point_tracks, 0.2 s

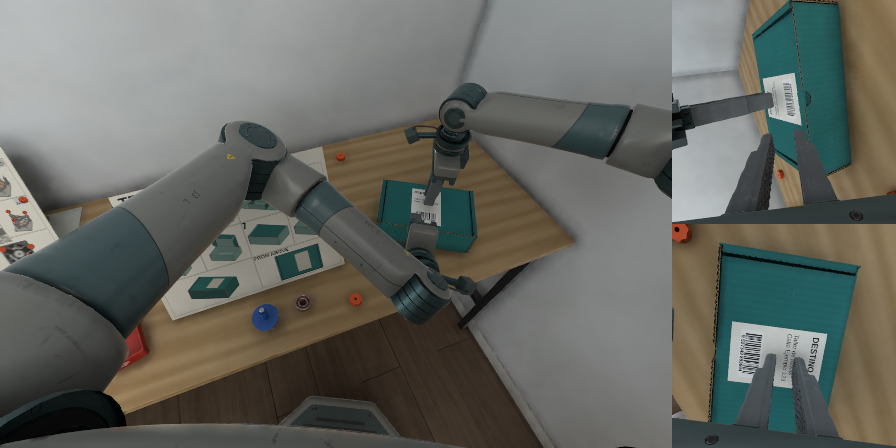R 240 -70 776, 1 56 83, 20 -81 55, 19. L 179 1 693, 20 -41 89, -9 90 44, 23. Base. Head 5 53. Camera 1486, 0 -60 -80
0: (441.7, 161.5, 0.676)
1: (428.3, 201.5, 0.765)
2: (428.8, 189.8, 0.786)
10: (415.5, 249.0, 0.586)
11: (411.5, 231.6, 0.702)
12: (415.2, 214.7, 0.683)
base: (0.000, 0.000, 0.000)
head: (0.089, 0.927)

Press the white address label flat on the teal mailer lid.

0: (440.5, 174.9, 0.663)
1: (427.1, 214.1, 0.751)
2: (427.5, 201.9, 0.773)
10: (385.9, 225.4, 0.541)
11: (382.7, 230.1, 0.662)
12: (386.3, 207.0, 0.655)
